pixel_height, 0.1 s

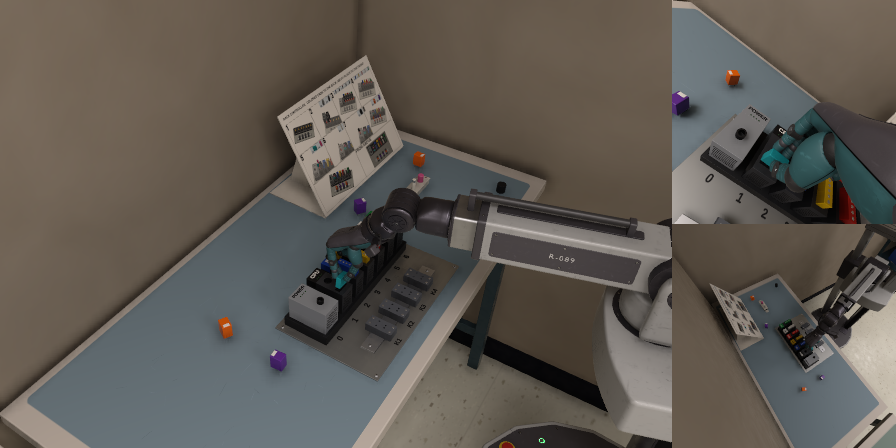R 27 1011 1015, -5 99 -10, -87 1 50, 9, tips 15 34 122, 23 58 122, 6 58 123, -8 29 65, -17 31 58. Base. Camera 1142, 1 65 76, 100 -1 0

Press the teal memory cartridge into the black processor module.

R340273130500500500491t500503499i501500500m500499500r500501505l501500506 B500500500
